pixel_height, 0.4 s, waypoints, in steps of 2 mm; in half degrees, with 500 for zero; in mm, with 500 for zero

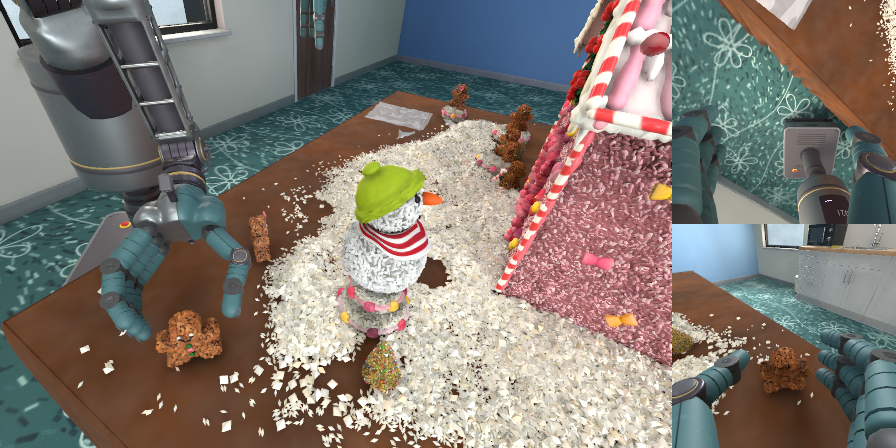R -218 446 318, 25 34 -90, -96 0 -27, 115, tips 0 -73 232, 37 70 234, 0 70 234, -37 70 235. L -69 223 1473, 0 100 0, 17 0 -98, 202, tips 0 120 232, 37 -117 234, 0 -117 234, -37 -117 234. Camera 1307, 4 62 78, 100 -6 0

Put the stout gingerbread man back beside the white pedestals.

R180304438522516488501t500499500i500501500m500500500r500500500 L314035542500500500500
